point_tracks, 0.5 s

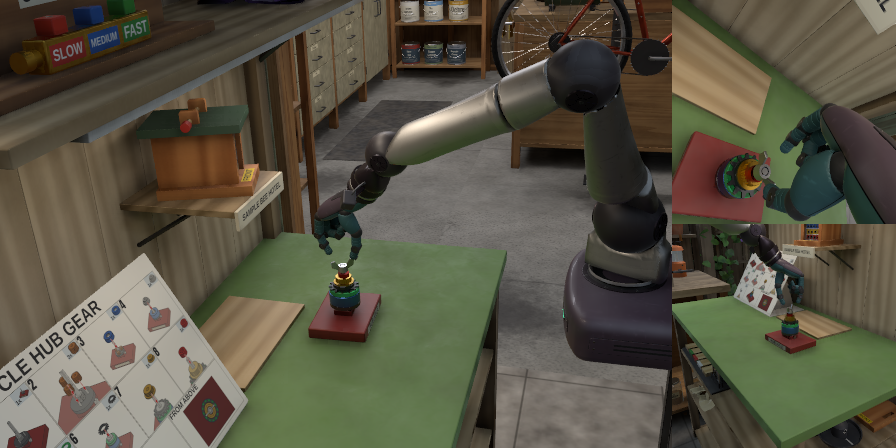R 9 50 1415, 13 85 50, -87 -15 48, 23, tips 15 20 124, 15 74 125, 7 44 74, -10 40 66, -22 39 59. Base. Camera 770, -7 -91 -40
0: (331.0, 193.9, 1.355)
1: (349.8, 251.8, 1.404)
2: (329.7, 248.0, 1.425)
3: (0.015, 0.020, 0.124)
4: (0.015, 0.074, 0.125)
5: (0.007, 0.044, 0.074)
6: (-0.010, 0.040, 0.066)
7: (-0.022, 0.039, 0.059)
base: (0.000, 0.000, 0.000)

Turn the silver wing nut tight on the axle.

0: (335.6, 189.1, 1.365)
1: (350.6, 250.1, 1.405)
2: (329.0, 247.4, 1.422)
6: (-0.010, 0.040, 0.065)
7: (-0.021, 0.039, 0.059)
